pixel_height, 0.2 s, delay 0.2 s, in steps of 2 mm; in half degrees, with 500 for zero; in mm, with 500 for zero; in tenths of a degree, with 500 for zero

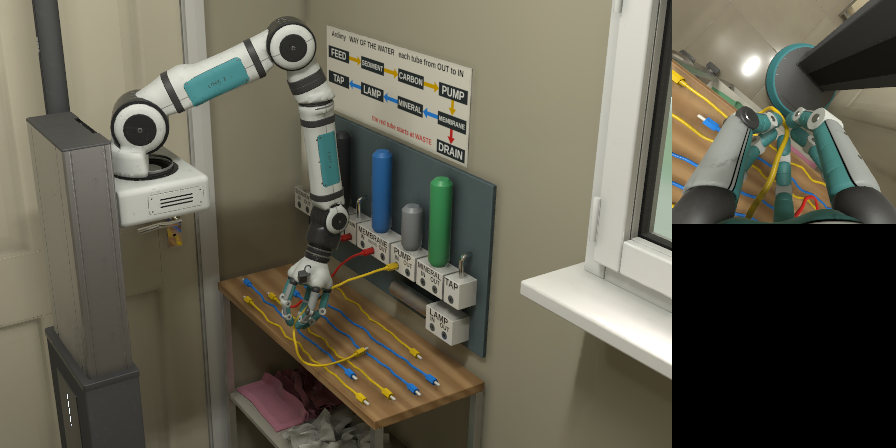R -95 1020 1904, -31 91 -27, -39 13 91, 17, tips 0 -17 146, 16 -5 146, 10 13 146, -10 13 146, -16 -5 147. Base. Camera 1956, 0 38 93, 100 1 0

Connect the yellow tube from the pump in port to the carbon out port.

R296319469500500501498t500503501i499500501m499500501r501499500l502501500 B500500500
